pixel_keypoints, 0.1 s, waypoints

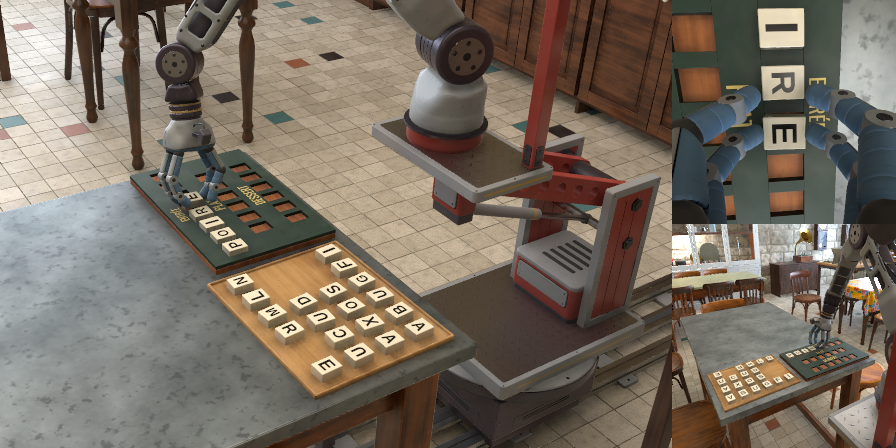R -268 -54 1778, 7 96 26, -83 20 -51, 34, tips 18 -26 147, 18 25 147, -18 26 146, -18 -26 147. Base. Camera 936, 4 -85 -52

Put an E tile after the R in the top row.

R346367505371455502345464503t500500500i500500500m500497499r500504499 B500500500
